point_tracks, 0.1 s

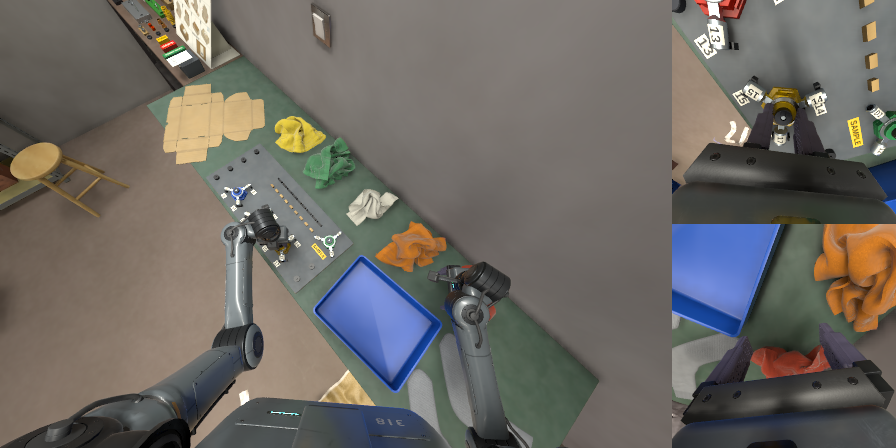R 339 205 698, 0 36 93, 7 -93 36, 94. L -211 74 843, 0 36 93, 100 -9 4, 31. Base. Camera 869, 0 -36 -93
0: (464.3, 284.7, 0.586)
1: (445.7, 308.4, 0.677)
2: (441.7, 270.4, 0.719)
10: (270.5, 232.5, 0.731)
11: (285.7, 242.1, 0.844)
12: (272.1, 243.4, 0.842)
base: (0.000, 0.000, 0.000)

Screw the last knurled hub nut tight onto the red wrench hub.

0: (464.3, 284.7, 0.586)
1: (445.7, 308.4, 0.677)
2: (441.7, 270.5, 0.719)
10: (270.1, 232.0, 0.728)
11: (285.4, 241.7, 0.841)
12: (271.8, 243.1, 0.839)
